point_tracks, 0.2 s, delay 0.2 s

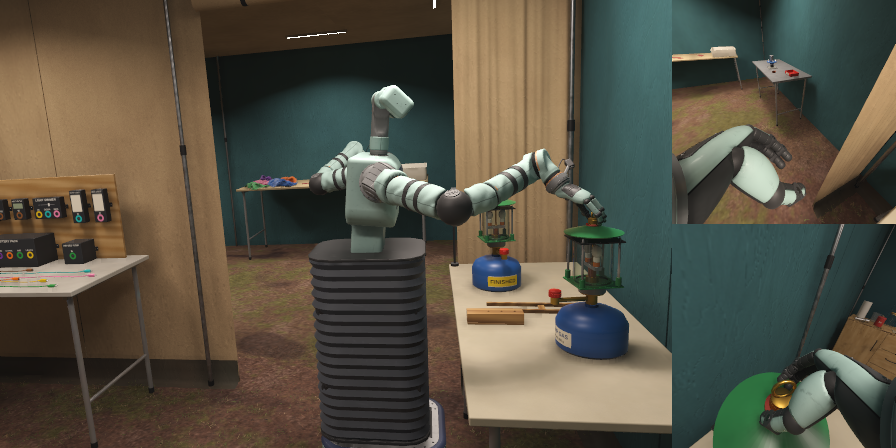R 679 -15 1358, 58 78 22, 15 16 -98, 38, tips 13 14 104, 18 64 105, 3 65 105. L 231 -214 2426, 65 74 -17, -25 0 -97, 30, tips 13 -18 104, 18 -61 105, 3 -60 105. Base. Camera 638, -7 -98 -18
0: (571.8, 180.6, 1.332)
1: (587.1, 215.6, 1.386)
2: (601.2, 219.0, 1.330)
3: (0.013, 0.014, 0.104)
4: (0.018, 0.064, 0.105)
5: (0.003, 0.065, 0.105)
10: (367.3, 158.8, 2.446)
11: (383.4, 176.8, 2.402)
12: (385.1, 177.7, 2.450)
13: (0.013, -0.018, 0.104)
14: (0.018, -0.061, 0.105)
15: (0.003, -0.060, 0.105)
base: (0.000, 0.000, 0.000)

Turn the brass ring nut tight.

0: (571.9, 180.6, 1.332)
1: (588.8, 216.0, 1.380)
2: (599.5, 218.6, 1.336)
3: (0.013, 0.021, 0.105)
4: (0.018, 0.057, 0.105)
5: (0.003, 0.056, 0.105)
14: (0.018, -0.060, 0.105)
15: (0.003, -0.061, 0.105)
